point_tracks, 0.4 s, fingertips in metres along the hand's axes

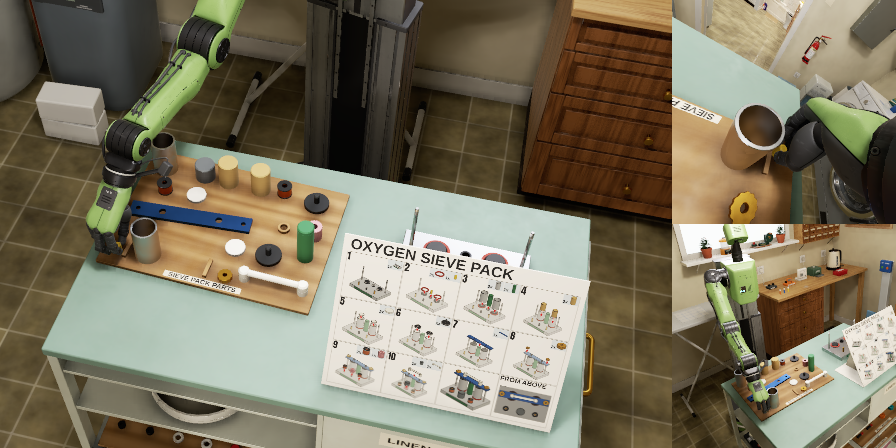R -434 41 1830, -4 63 78, -44 69 -58, 7, tips 15 35 124, 24 56 125, 6 57 125, -10 40 61. Base. Camera 1500, 4 -63 -78
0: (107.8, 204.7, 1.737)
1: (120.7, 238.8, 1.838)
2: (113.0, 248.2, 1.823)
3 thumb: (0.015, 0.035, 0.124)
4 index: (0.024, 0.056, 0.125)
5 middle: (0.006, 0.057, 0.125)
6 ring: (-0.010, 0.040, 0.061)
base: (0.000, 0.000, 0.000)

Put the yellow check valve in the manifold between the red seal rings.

0: (106.2, 198.2, 1.723)
1: (118.4, 234.1, 1.822)
2: (112.5, 241.2, 1.810)
3 thumb: (0.016, 0.042, 0.122)
4 index: (0.023, 0.052, 0.124)
5 middle: (0.006, 0.053, 0.124)
6 ring: (-0.010, 0.041, 0.058)
